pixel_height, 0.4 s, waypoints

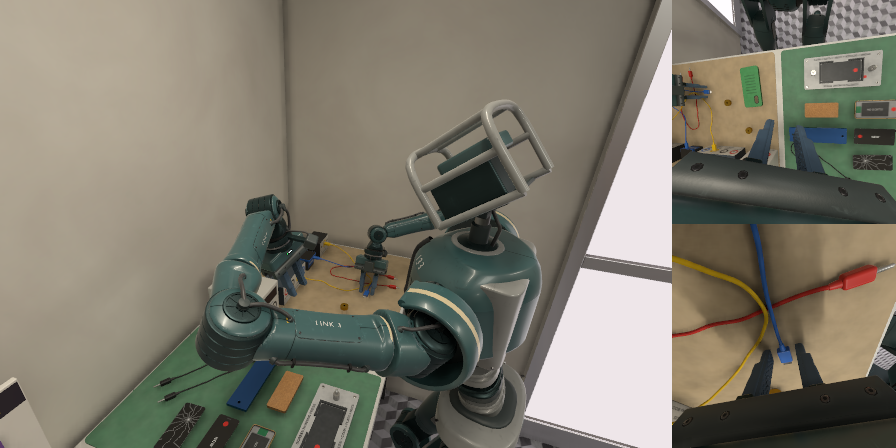R 134 760 1052, -14 94 -32, 93 0 -38, 31. L -78 488 688, 29 95 12, -54 26 -80, 28. Base. Camera 775, 1 43 90, 100 -3 0

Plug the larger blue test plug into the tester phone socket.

R366290014500500501469 L296284288500500500500 B500500500
